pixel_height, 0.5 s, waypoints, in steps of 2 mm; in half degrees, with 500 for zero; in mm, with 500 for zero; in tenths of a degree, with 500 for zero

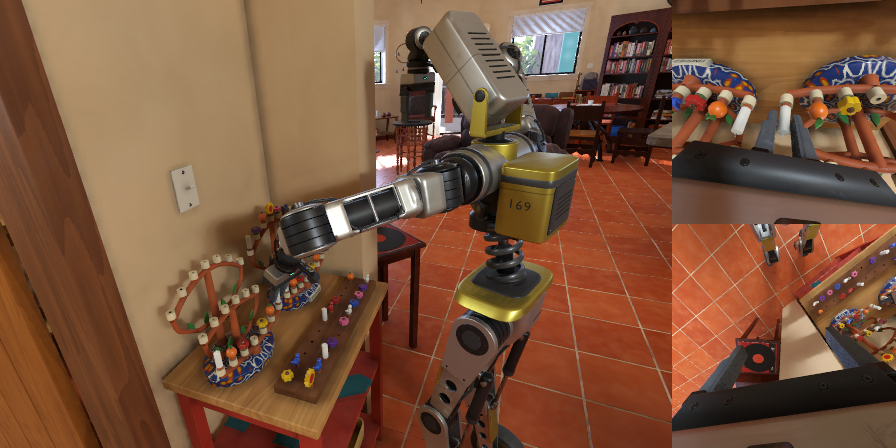R 240 127 1142, 0 100 0, -72 0 -69, 110. L -201 570 882, -34 91 25, -59 0 -81, 20. Base. Camera 1456, -2 38 92, 100 6 0

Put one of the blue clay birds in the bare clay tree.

L278289461495522498500 B500500500
